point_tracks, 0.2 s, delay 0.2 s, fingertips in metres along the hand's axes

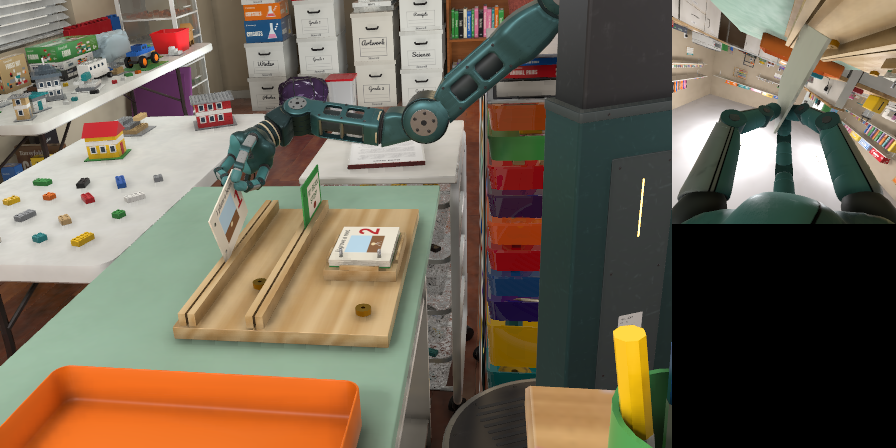R -184 -80 1289, -18 58 -80, 94 -14 -31, 3, tips 0 -13 153, 7 4 152, -8 4 153. Base. Camera 1340, -8 -92 -39
0: (252.2, 147.3, 1.384)
1: (228.9, 180.5, 1.292)
2: (240.4, 178.5, 1.285)
3 thumb: (0.000, -0.013, 0.153)
4 index: (0.007, 0.004, 0.152)
5 middle: (-0.008, 0.004, 0.153)
base: (0.000, 0.000, 0.000)

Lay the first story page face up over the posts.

0: (252.2, 144.4, 1.382)
1: (229.3, 176.4, 1.288)
2: (239.1, 174.6, 1.282)
3 thumb: (0.000, -0.010, 0.151)
4 index: (0.005, 0.003, 0.151)
5 middle: (-0.005, 0.003, 0.151)
